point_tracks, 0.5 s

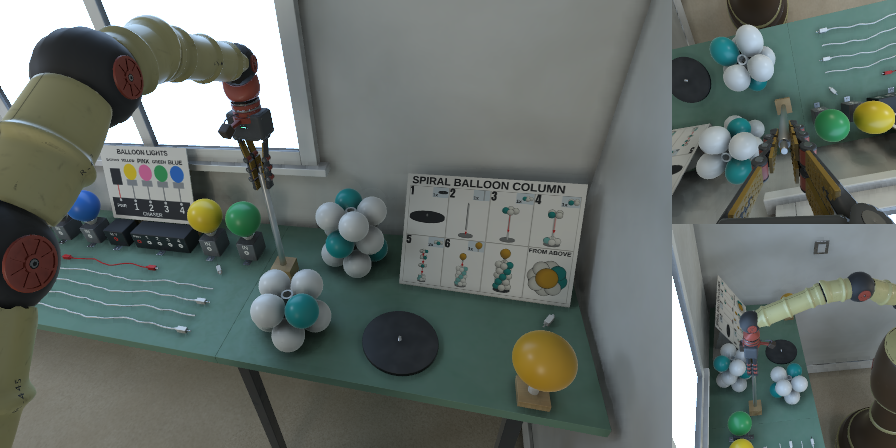R -179 -109 1002, 9 79 60, -91 -18 38, 16. Camera 822, -10 -79 -60
0: (252.2, 134.0, 0.929)
1: (269.0, 179.9, 0.995)
2: (256.7, 177.9, 1.009)

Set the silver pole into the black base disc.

0: (247.1, 113.1, 0.899)
1: (261.9, 161.5, 0.967)
2: (254.9, 160.5, 0.975)
